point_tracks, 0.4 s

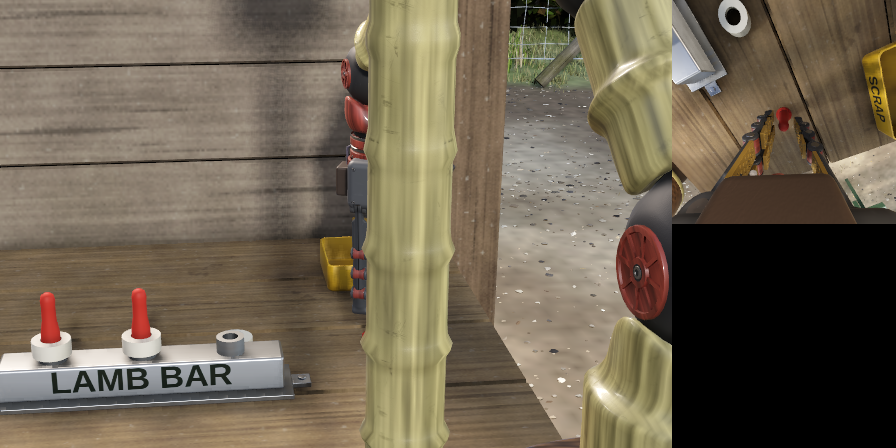R 49 85 1395, 0 95 32, 26 -31 91, 32. Camera 604, 0 -95 -33
0: (375.4, 199.5, 1.357)
1: (369.3, 299.2, 1.372)
2: (378.9, 284.0, 1.419)

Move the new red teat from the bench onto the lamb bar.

0: (375.8, 206.0, 1.359)
1: (369.6, 305.3, 1.374)
2: (379.2, 289.9, 1.421)
